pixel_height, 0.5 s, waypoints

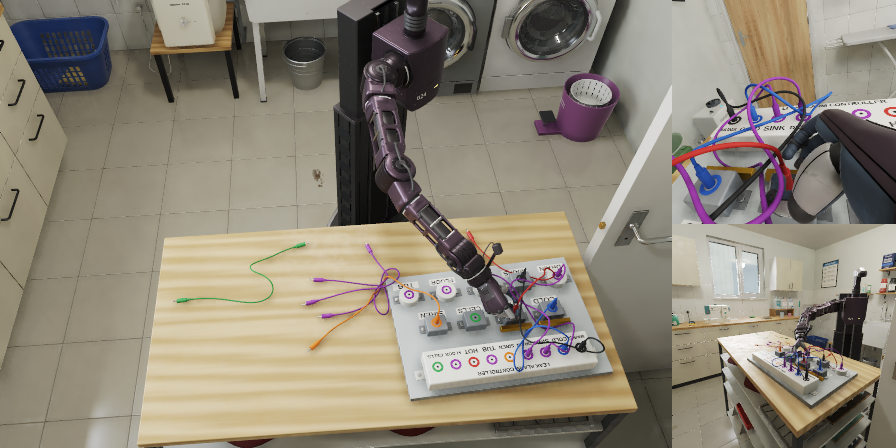R 420 1348 765, 79 62 0, -1 1 -100, 8, tips 14 25 91, 15 54 92, 5 37 62, -8 34 55, -18 33 50. Base. Camera 1427, -2 79 61, 100 3 0

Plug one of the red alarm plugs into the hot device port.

R518307078500500499493t500502499i501491500m500500500r500500500l501500499 B500500500
